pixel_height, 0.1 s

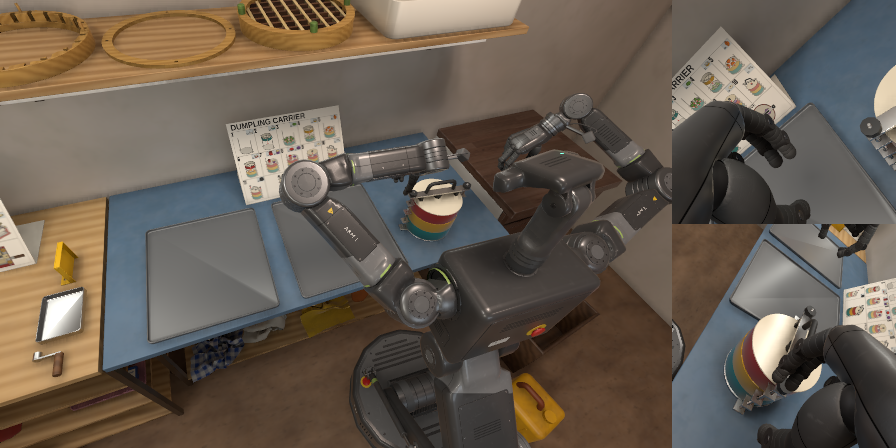R 587 686 796, -1 100 0, -97 -1 -25, 38, tips 15 20 124, 23 73 126, 7 74 125, -10 40 66, -21 39 59. L 229 686 705, -1 100 1, 26 1 -97, 38, tips 15 -20 124, 24 -73 125, 6 -73 125, -10 -40 66, -22 -39 59. Base. Camera 985, 4 78 63, 100 -5 0

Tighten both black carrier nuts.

done
